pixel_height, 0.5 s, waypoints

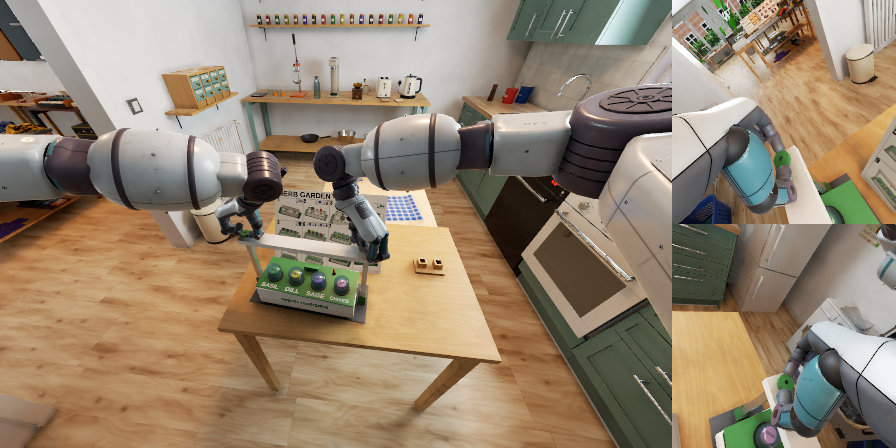R 81 456 409, 0 100 0, 55 0 -83, 10, tips 24 36 133, 26 78 136, 9 54 92. L -267 456 477, -1 100 0, 97 1 -23, 10, tips 24 -35 134, 26 -78 136, 9 -54 92. Base. Camera 713, 0 65 76, 100 0 0

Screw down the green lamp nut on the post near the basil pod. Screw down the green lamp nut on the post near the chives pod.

R364253257499558500490t500508497i501490496m500500493 L244235257499558499490t501491496i502509496m500500492 B500500500
